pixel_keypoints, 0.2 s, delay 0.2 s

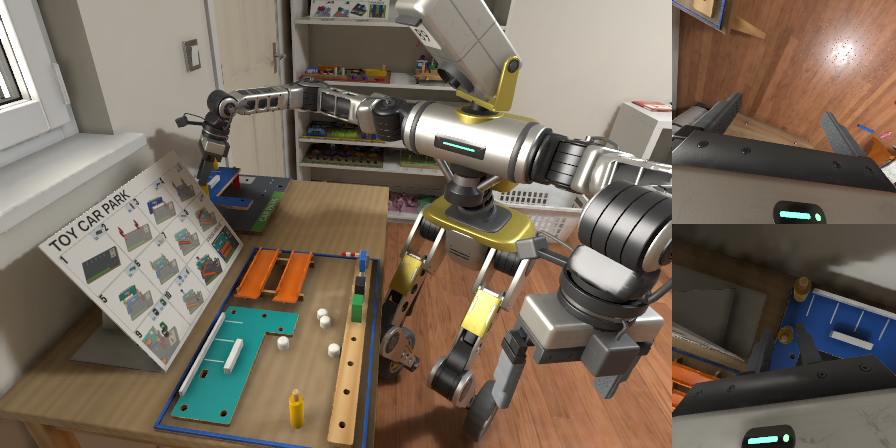R -367 -126 1085, -37 86 34, -38 -48 79, 33. L 238 180 432, -2 86 52, 99 -4 11, 110. Base. Camera 613, 2 -86 -51

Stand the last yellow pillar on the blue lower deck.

R377335443366407442363396443 L755621500 B500500500
